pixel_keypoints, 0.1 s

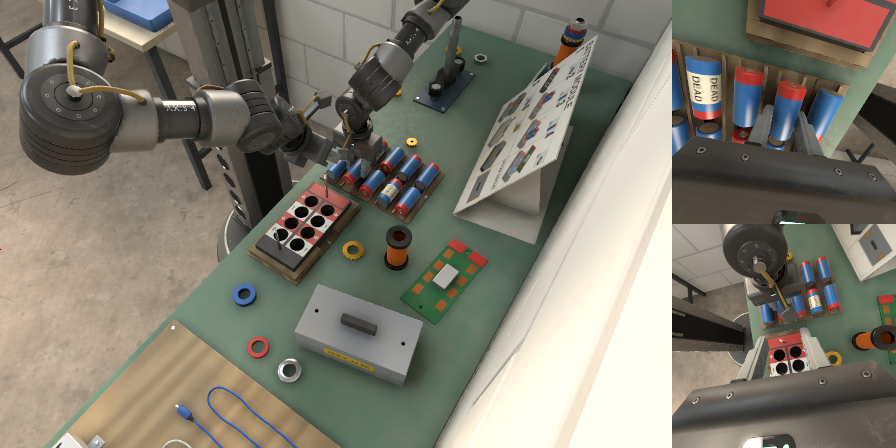R -24 -146 954, 38 7 92, 81 46 -37, 46. L 53 -138 1161, 4 57 82, -82 -45 35, 31. Base. Camera 1708, -4 -57 -82

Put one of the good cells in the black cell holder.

R464373506480377504505396504 L521344471517399468524403477 B500500500
